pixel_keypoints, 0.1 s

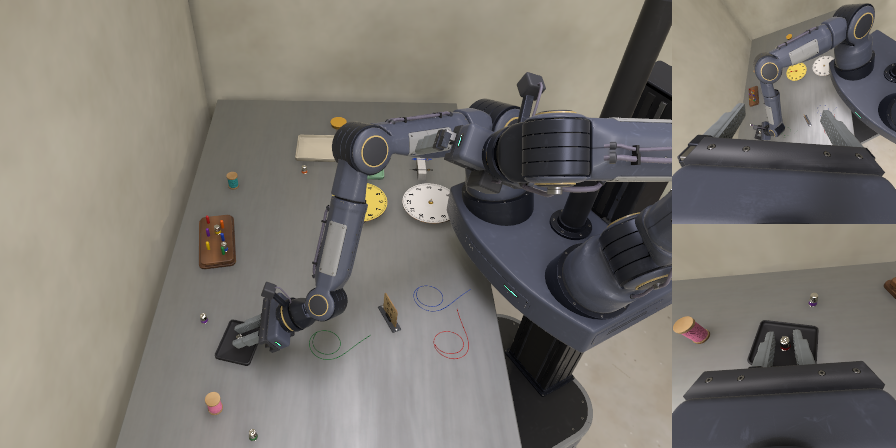R -205 240 1261, -83 38 40, 0 -72 69, 26. L 178 -90 848, -26 -4 96, 91 33 26, 110. Base. Camera 1108, 0 -69 -72

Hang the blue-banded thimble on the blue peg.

R448632495402674495405646495 L666397500659429500582381500 B500500500
